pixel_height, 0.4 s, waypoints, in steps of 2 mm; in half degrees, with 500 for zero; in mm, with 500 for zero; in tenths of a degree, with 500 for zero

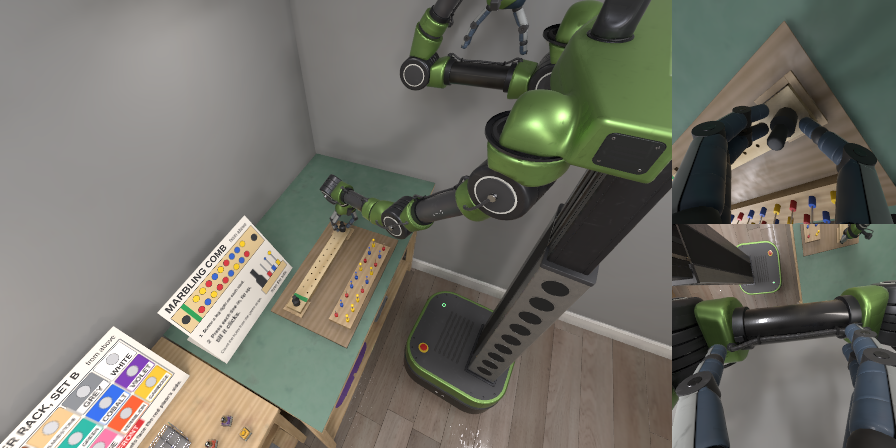R 389 373 916, 0 100 0, -83 0 55, 126, tips 0 -75 146, 12 74 147, -12 74 147. L -70 1044 882, -21 98 -7, 93 22 30, 33, tips 0 25 145, 12 -25 147, -12 -24 147. Base. Camera 1898, -7 76 65, 100 9 0

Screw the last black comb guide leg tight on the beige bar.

R493044763 L341225427501378500501t500501500i500500500m500500500 B500500500
